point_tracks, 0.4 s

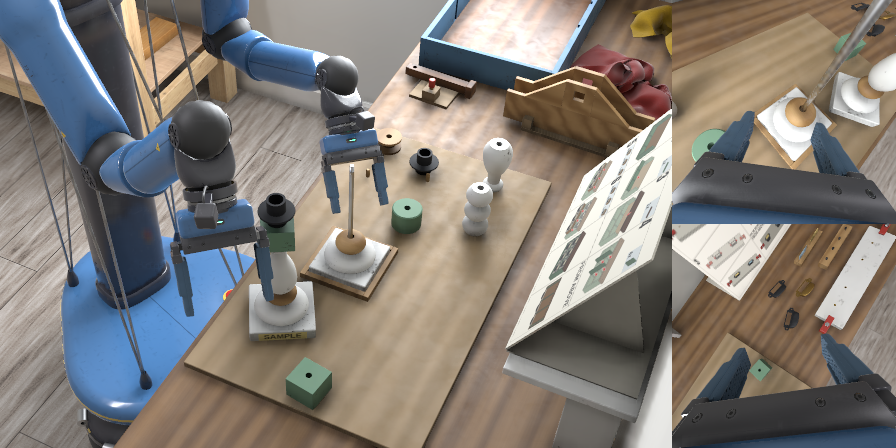R -142 97 1260, 13 96 23, -97 18 -19, 94. L 41 -38 1679, 18 98 0, -97 17 -19, 76. Base. Camera 1267, 1 -71 -70
0: (212.4, 208.2, 1.232)
1: (269.5, 288.2, 1.271)
2: (184.0, 304.9, 1.249)
10: (346.4, 134.2, 1.680)
11: (332.1, 206.1, 1.670)
12: (384.6, 196.9, 1.688)
base: (0.000, 0.000, 0.000)

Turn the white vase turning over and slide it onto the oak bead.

0: (212.8, 208.5, 1.232)
1: (269.8, 288.5, 1.271)
2: (184.3, 305.1, 1.249)
10: (382.5, 104.8, 1.694)
11: (376.1, 178.3, 1.691)
12: (426.1, 161.3, 1.726)
